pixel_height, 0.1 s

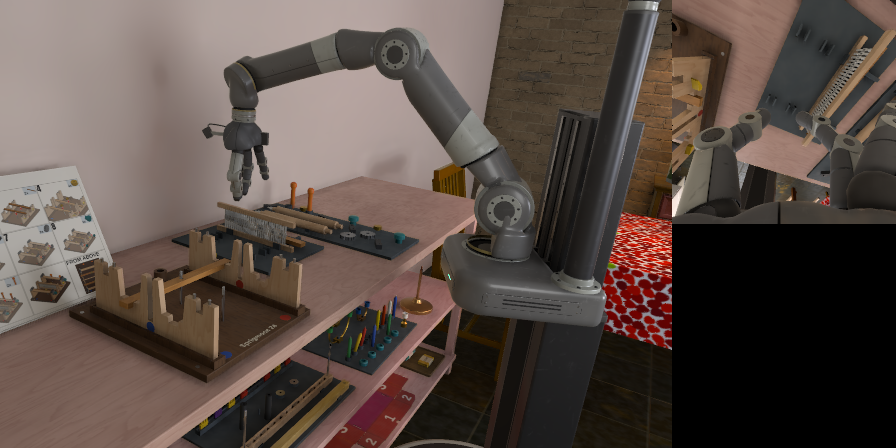R -214 354 1343, 0 100 0, 14 0 99, 34, tips 0 -30 176, 30 125 157, 0 27 178, -30 125 157. Base. Camera 543, 3 30 95, 100 -9 0

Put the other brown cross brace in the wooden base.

R244188183500512500501t500500500i500500500m500501500r500500500 B500500500
